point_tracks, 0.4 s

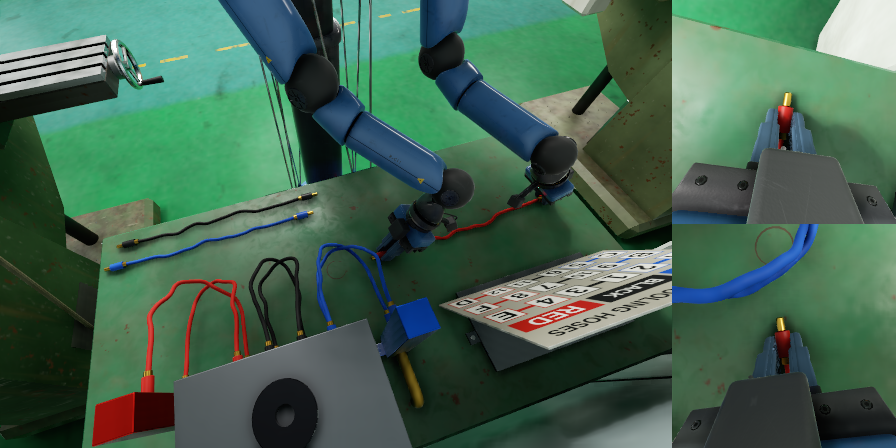R 118 66 706, -44 59 68, -34 -81 48, 15. L 537 -72 768, 50 27 82, 34 81 -48, 16. Base. Camera 667, -4 -50 -87
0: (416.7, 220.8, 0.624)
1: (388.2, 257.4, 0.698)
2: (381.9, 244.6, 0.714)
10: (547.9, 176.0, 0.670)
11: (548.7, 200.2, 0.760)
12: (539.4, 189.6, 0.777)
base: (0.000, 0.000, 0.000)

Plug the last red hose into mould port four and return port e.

0: (416.1, 212.9, 0.614)
1: (386.4, 248.6, 0.691)
2: (382.7, 241.2, 0.701)
10: (549.7, 168.2, 0.660)
11: (548.3, 191.4, 0.753)
12: (542.8, 185.3, 0.763)
